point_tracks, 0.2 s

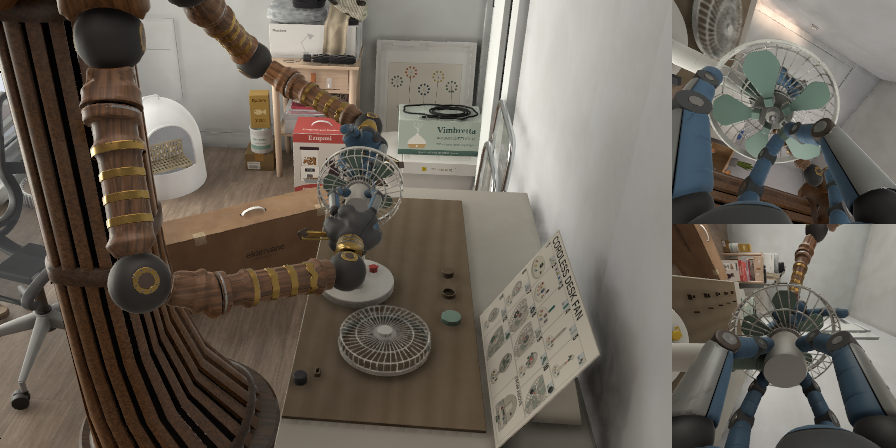R 49 -47 1682, 10 -51 85, 70 -57 -43, 50, tips 0 -33 178, 35 1 178, -1 37 178, -35 1 178. L 57 -135 1779, -13 51 -85, 94 -21 -26, 6, tips 0 13 178, 116 0 177, 0 -13 178, -116 0 177. Base. Camera 1886, 0 -86 -52
0: (351.7, 229.2, 1.580)
1: (345.4, 211.7, 1.697)
2: (366.3, 194.5, 1.667)
3: (0.000, -0.033, 0.178)
4: (0.035, 0.001, 0.178)
5: (-0.001, 0.037, 0.178)
6: (-0.035, 0.001, 0.178)
10: (362.2, 149.7, 1.882)
11: (362.8, 168.3, 1.776)
12: (352.9, 170.7, 1.783)
13: (0.000, 0.013, 0.178)
14: (0.116, 0.000, 0.177)
15: (0.000, -0.013, 0.178)
16: (-0.116, 0.000, 0.177)
base: (0.000, 0.000, 0.000)

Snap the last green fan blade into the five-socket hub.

0: (351.8, 229.4, 1.580)
1: (347.6, 210.0, 1.694)
2: (364.1, 196.5, 1.671)
3: (0.000, 0.000, 0.158)
4: (-0.012, 0.001, 0.146)
5: (-0.001, -0.008, 0.150)
6: (0.010, -0.002, 0.149)
10: (362.0, 150.1, 1.879)
11: (361.3, 169.1, 1.774)
12: (353.7, 170.9, 1.779)
13: (0.000, -0.010, 0.163)
15: (0.000, 0.019, 0.155)
16: (-0.115, 0.000, 0.177)
